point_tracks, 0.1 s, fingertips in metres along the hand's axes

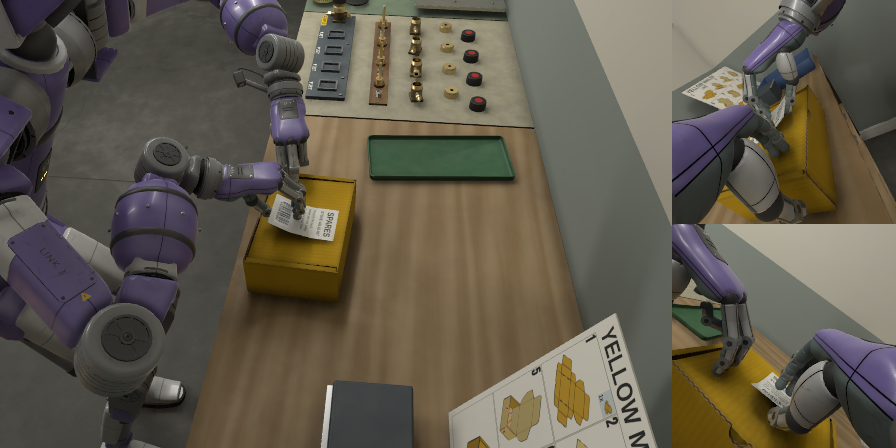R -87 -26 1016, 44 58 69, 88 -42 -20, 22, tips 15 27 125, 21 64 125, 4 64 125, -12 65 122. L -90 -92 1117, 5 86 51, -18 -49 85, 61, tips 15 -10 124, 23 -85 125, 7 -86 126, -10 -40 66. Base. Camera 813, 1 -70 -71
0: (246.1, 161.6, 0.933)
1: (273.5, 212.8, 1.020)
2: (294.8, 202.3, 1.012)
3 thumb: (0.015, 0.027, 0.125)
4 index: (0.021, 0.064, 0.125)
5 middle: (0.004, 0.064, 0.125)
6 ring: (-0.012, 0.065, 0.122)
10: (280.7, 112.3, 1.057)
11: (284.4, 164.7, 1.152)
12: (289.1, 182.9, 1.083)
13 thumb: (0.015, -0.010, 0.124)
14 index: (0.023, -0.085, 0.125)
15 middle: (0.007, -0.086, 0.126)
16 ring: (-0.010, -0.040, 0.066)
base: (0.000, 0.000, 0.000)

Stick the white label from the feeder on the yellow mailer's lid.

0: (250.9, 162.2, 0.926)
1: (269.8, 215.9, 1.014)
2: (291.4, 205.8, 1.012)
3 thumb: (0.015, 0.029, 0.125)
6 ring: (-0.012, 0.064, 0.122)
10: (282.0, 115.7, 1.060)
11: (284.9, 166.9, 1.156)
12: (289.7, 185.7, 1.090)
13 thumb: (0.015, -0.009, 0.124)
14 index: (0.024, -0.085, 0.125)
15 middle: (0.005, -0.083, 0.127)
16 ring: (-0.010, -0.041, 0.066)
